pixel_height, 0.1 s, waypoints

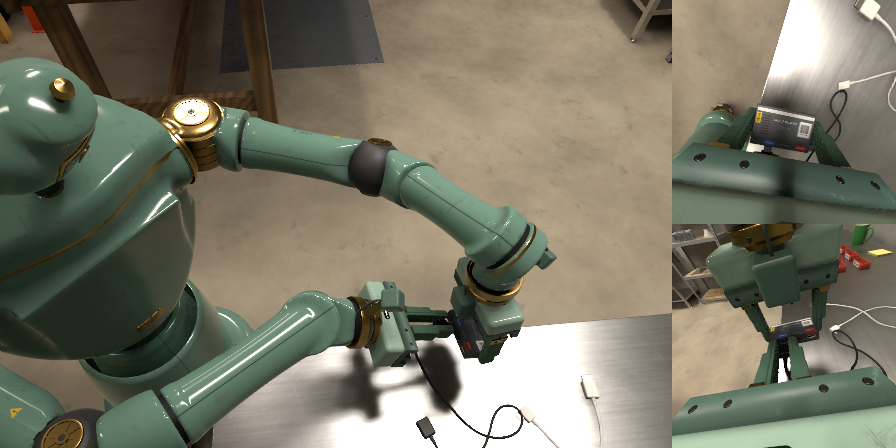R 150 657 300, 90 40 16, 21 -8 -97, 15. L 204 674 296, 4 100 -8, 21 -9 -97, 74. Camera 765, -1 80 59, 100 1 0

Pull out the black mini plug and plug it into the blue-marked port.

R442323107501501501485 L474330091500500500490
